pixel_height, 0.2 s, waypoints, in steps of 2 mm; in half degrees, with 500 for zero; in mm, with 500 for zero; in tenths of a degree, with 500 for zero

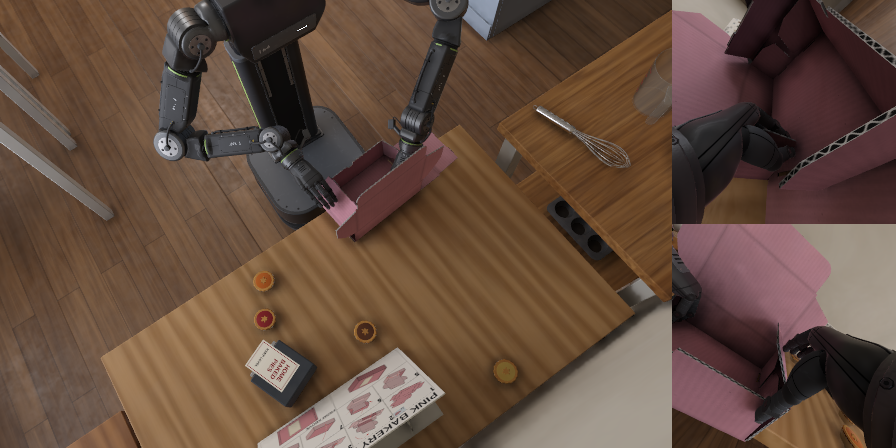R -137 1250 587, 40 85 -36, 50 -53 -69, 81, tips 13 -11 103, 18 82 106, 3 89 105, -10 90 102, -23 87 86. L 69 1327 651, 8 99 -12, 50 6 86, 0, tips 13 -33 103, 17 -42 104, 2 -42 103, -10 -41 101, -23 -42 91. Base. Camera 2122, -8 93 37, 100 9 0

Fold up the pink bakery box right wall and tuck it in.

R326193435500500500487t500503501i500496501m500500500l500501500 L400183390501500499500t506465478i498519489m502508495r500502499l500499500 B500500500
